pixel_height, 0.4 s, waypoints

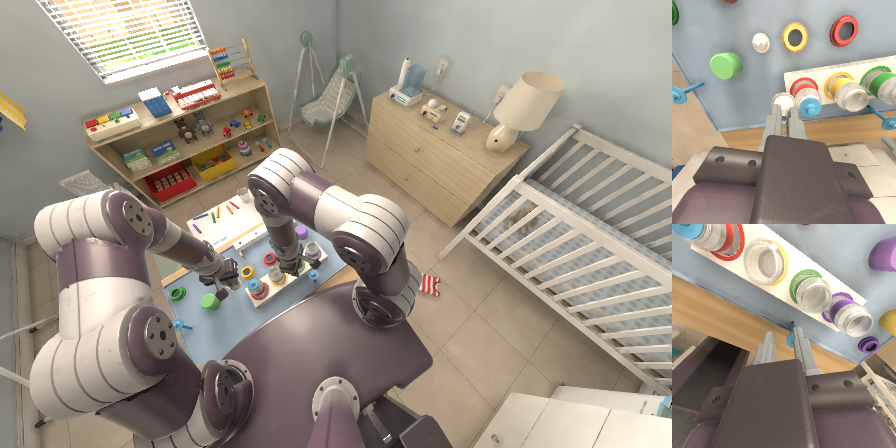R -142 766 285, 0 100 0, 20 0 98, 28. L -351 743 233, -1 100 1, 95 1 32, 12. Base. Camera 936, 0 85 53, 100 0 0

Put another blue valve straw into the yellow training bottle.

R311270163500500499500 L245276211499500499498 B500500500
